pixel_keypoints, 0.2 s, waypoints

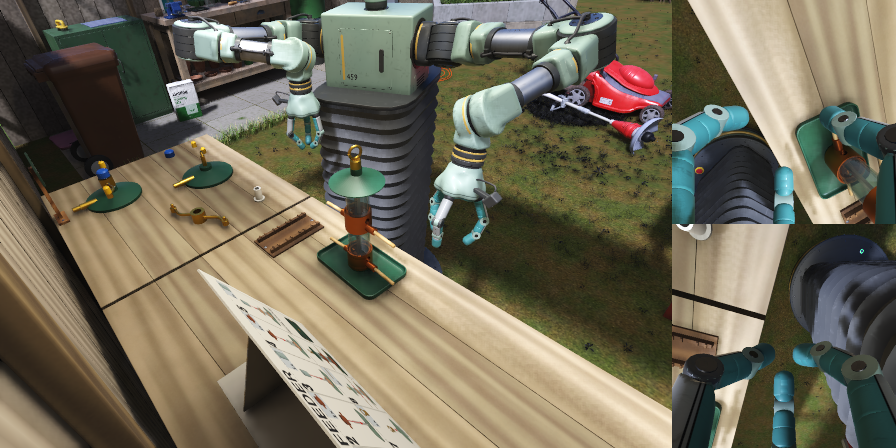R -82 -234 1133, 7 79 61, 87 -34 34, 18, tips 0 -17 147, 15 9 147, -14 8 146. L 224 20 795, -12 89 45, -64 27 -71, 66, tips 0 41 147, 36 -21 147, -35 -21 147. Base. Camera 663, -7 -79 -61

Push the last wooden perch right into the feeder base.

R466317500464381499478375501t500500500i499500500m501500500 L629436488610528511628498502t500500500i500500500m500500500 B500500500
